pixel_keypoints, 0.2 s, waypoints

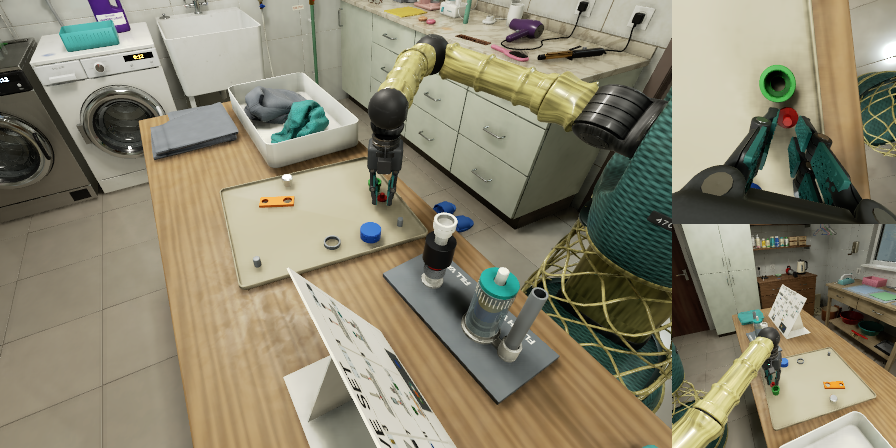R 120 -77 942, 3 74 67, 99 7 -12, 24. Camera 612, -3 -74 -67

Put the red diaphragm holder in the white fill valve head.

R548394500542453498549455501
